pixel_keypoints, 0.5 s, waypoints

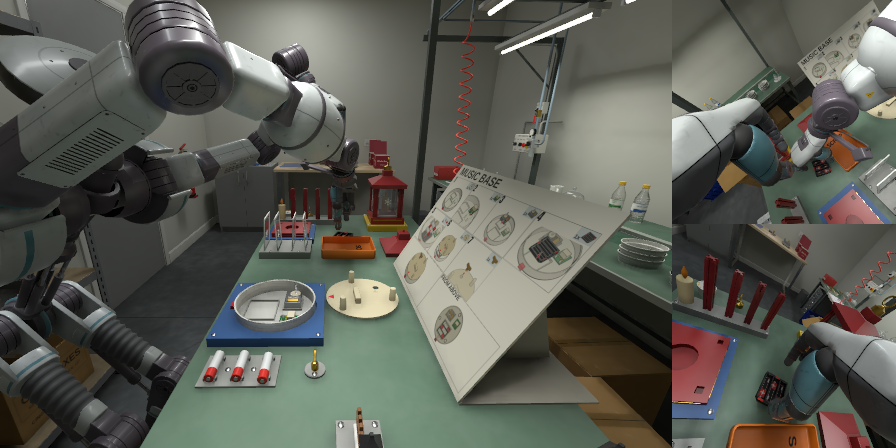R 22 -14 974, -1 95 31, 31 -29 90, 45, tips 22 13 153, 22 102 155, 9 54 93. L -25 -250 919, -1 95 31, -98 -6 16, 9, tips 21 -37 153, 24 -79 155, 8 -54 93. Camera 346, 1 -95 -31

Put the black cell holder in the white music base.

R507449508504507512508500503t500504500i500497500m500500499 L491313499487376499495376500t500500500i499499500m500500500
